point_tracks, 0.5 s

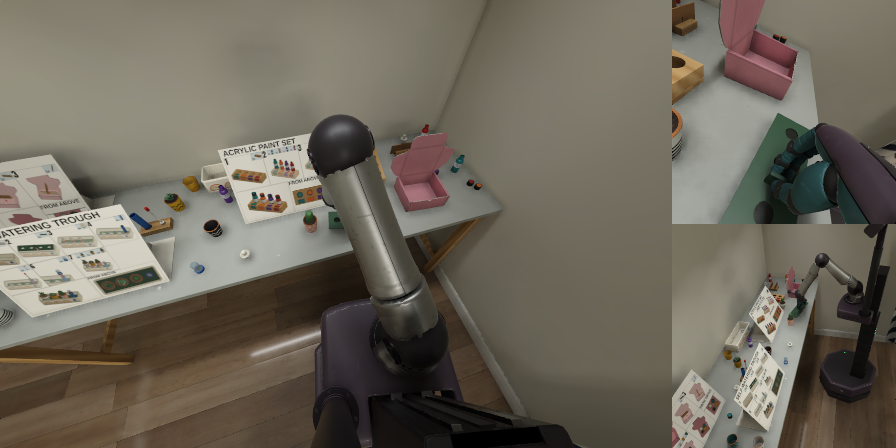R 103 -34 895, -1 36 93, 100 -3 3, 1, tips 15 38 124, 24 55 125, 6 55 125, -10 40 61, -21 40 55. Base. Camera 1588, 0 -55 -84
0: (364.9, 200.9, 0.783)
1: (358.0, 214.5, 0.894)
2: (363.4, 214.4, 0.895)
3: (0.015, 0.038, 0.124)
4: (0.024, 0.055, 0.125)
5: (0.006, 0.055, 0.125)
6: (-0.010, 0.040, 0.061)
7: (-0.021, 0.040, 0.055)
base: (0.000, 0.000, 0.000)

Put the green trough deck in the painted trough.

0: (370.4, 171.7, 0.667)
1: (361.9, 191.6, 0.778)
2: (367.6, 191.4, 0.779)
3: (0.016, 0.050, 0.120)
4: (0.022, 0.050, 0.123)
5: (0.005, 0.050, 0.123)
6: (-0.010, 0.042, 0.057)
7: (-0.021, 0.041, 0.052)
